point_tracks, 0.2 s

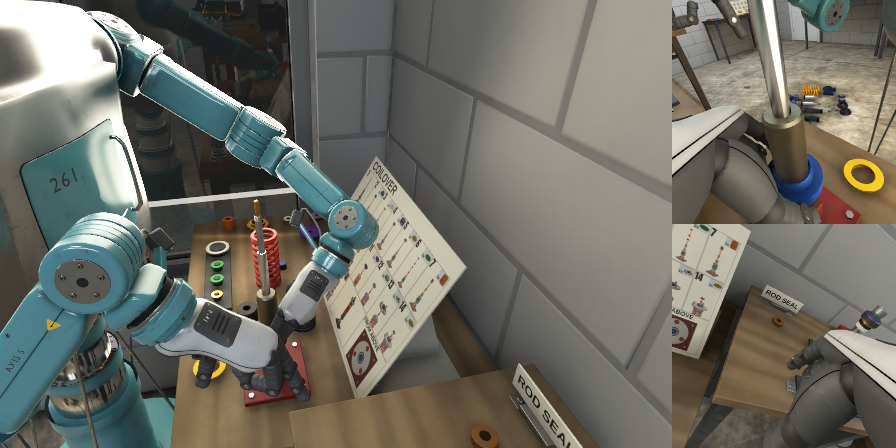R -94 183 491, 2 78 62, 99 8 -14, 72, tips 15 -12 123, 16 105 124, 6 44 74. L -105 177 725, -51 67 53, 21 -50 84, 43, tips 16 -7 125, 15 -87 126, 6 -43 68. Base. Camera 1329, 0 -86 -51
0: (233.5, 316.6, 0.417)
1: (212.7, 380.0, 0.498)
2: (291.1, 391.0, 0.485)
3: (0.015, -0.012, 0.123)
4: (0.016, 0.105, 0.124)
5: (0.006, 0.044, 0.074)
10: (306.5, 286.8, 0.661)
11: (277.9, 316.8, 0.751)
12: (265.5, 343.6, 0.699)
13: (0.016, -0.007, 0.125)
14: (0.015, -0.087, 0.126)
15: (0.006, -0.043, 0.068)
base: (0.000, 0.000, 0.000)

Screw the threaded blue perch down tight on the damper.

0: (233.6, 316.5, 0.417)
1: (212.9, 380.0, 0.498)
2: (290.9, 391.0, 0.485)
4: (0.016, 0.106, 0.124)
10: (307.6, 277.4, 0.681)
11: (271.8, 315.3, 0.755)
12: (271.7, 343.2, 0.699)
13: (0.015, -0.006, 0.125)
14: (0.015, -0.088, 0.126)
15: (0.006, -0.044, 0.072)
